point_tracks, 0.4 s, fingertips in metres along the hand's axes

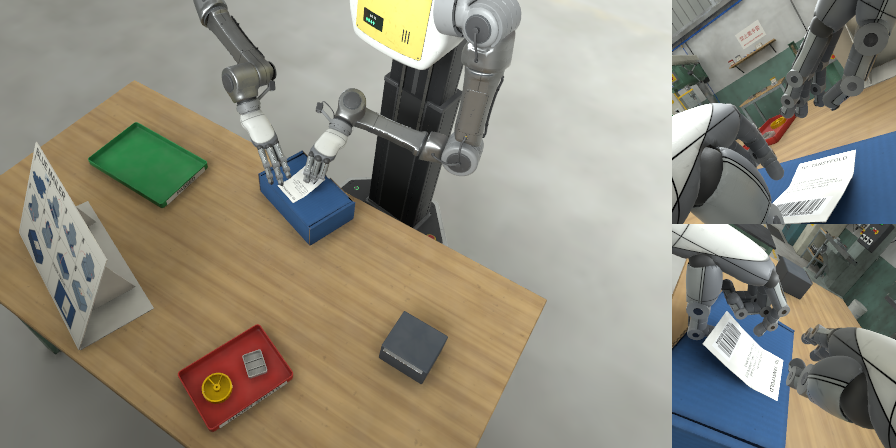R -183 -176 1520, 2 66 75, 48 65 -59, 39, tips 29 97 106, 27 151 109, 3 152 123, -18 134 123. L -70 -126 1517, -31 80 51, 33 -41 85, 21, tips 16 -25 122, 17 -77 123, 7 -48 80, -11 -43 71. Base. Camera 2052, 4 -59 -81
0: (264.4, 125.3, 1.430)
1: (265.0, 153.5, 1.537)
2: (273.6, 165.9, 1.503)
3 thumb: (0.029, 0.097, 0.106)
4 index: (0.027, 0.151, 0.109)
5 middle: (0.003, 0.152, 0.123)
6 ring: (-0.018, 0.134, 0.123)
10: (323.0, 139.7, 1.456)
11: (312.6, 175.3, 1.535)
12: (307.1, 180.3, 1.500)
13 thumb: (0.016, -0.025, 0.122)
14 index: (0.017, -0.077, 0.123)
15 middle: (0.007, -0.048, 0.080)
16 ring: (-0.011, -0.043, 0.071)
base: (0.000, 0.000, 0.000)

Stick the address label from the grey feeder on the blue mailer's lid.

0: (264.4, 125.3, 1.430)
1: (267.6, 157.4, 1.526)
2: (270.8, 161.9, 1.514)
3 thumb: (0.028, 0.093, 0.104)
4 index: (0.031, 0.136, 0.122)
5 middle: (0.005, 0.064, 0.123)
6 ring: (-0.015, 0.080, 0.129)
13 thumb: (0.015, -0.024, 0.122)
16 ring: (-0.011, -0.043, 0.070)
